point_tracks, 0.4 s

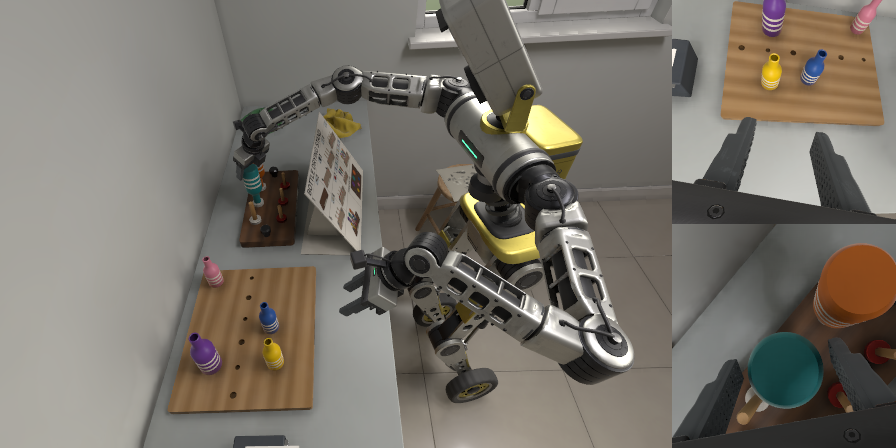R -287 -179 1320, -28 46 84, 60 -60 53, 72. L 25 149 804, -60 47 65, 16 -73 67, 46. Base. Camera 1003, -5 -69 -73
0: (251.5, 145.8, 1.219)
1: (237.7, 176.1, 1.296)
2: (257.5, 161.2, 1.344)
10: (388.7, 274.1, 0.727)
11: (349.8, 283.7, 0.827)
12: (345.4, 311.8, 0.782)
base: (0.000, 0.000, 0.000)

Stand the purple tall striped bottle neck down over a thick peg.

0: (257.5, 130.1, 1.173)
1: (241.4, 163.7, 1.242)
2: (258.9, 147.9, 1.297)
10: (388.8, 274.1, 0.727)
11: (349.9, 283.6, 0.827)
12: (345.5, 311.7, 0.782)
